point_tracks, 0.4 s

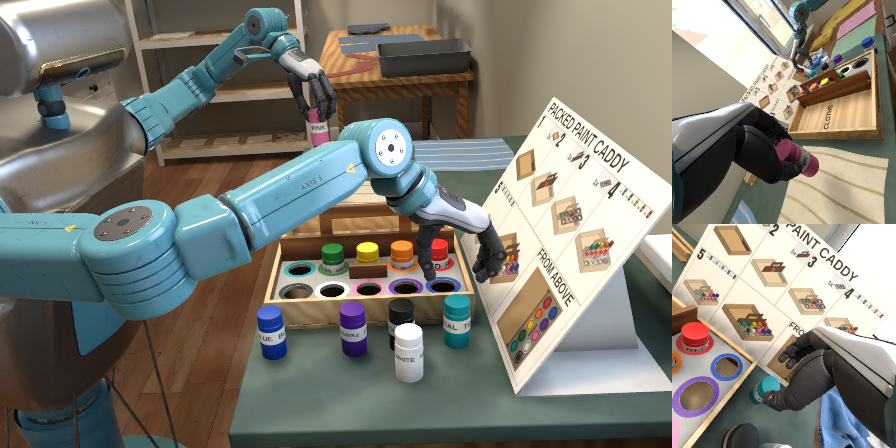R 160 61 791, 7 83 55, 100 -7 -1, 50, tips 15 14 124, 21 79 125, 4 80 125. L -40 -221 1197, 25 92 31, -66 -7 75, 30, tips 15 -23 124, 21 -67 125, 4 -68 125. Base. Camera 518, -7 -90 -42
0: (458.3, 191.4, 0.725)
1: (427.8, 270.5, 0.791)
2: (480.0, 266.8, 0.791)
3: (0.015, 0.014, 0.124)
4: (0.021, 0.079, 0.125)
5: (0.004, 0.080, 0.125)
10: (299.7, 54.7, 1.160)
11: (307.9, 114.9, 1.215)
12: (323.4, 113.4, 1.178)
13: (0.015, -0.023, 0.124)
14: (0.021, -0.067, 0.125)
15: (0.004, -0.068, 0.125)
base: (0.000, 0.000, 0.000)

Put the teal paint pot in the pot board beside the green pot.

0: (460.8, 222.0, 0.738)
1: (431.2, 297.4, 0.804)
2: (482.2, 293.8, 0.803)
3: (0.015, 0.015, 0.124)
4: (0.021, 0.080, 0.125)
5: (0.005, 0.079, 0.125)
10: (299.7, 54.5, 1.159)
11: (310.2, 114.6, 1.210)
12: (321.0, 113.5, 1.184)
13: (0.016, -0.039, 0.120)
14: (0.021, -0.055, 0.122)
15: (0.004, -0.064, 0.124)
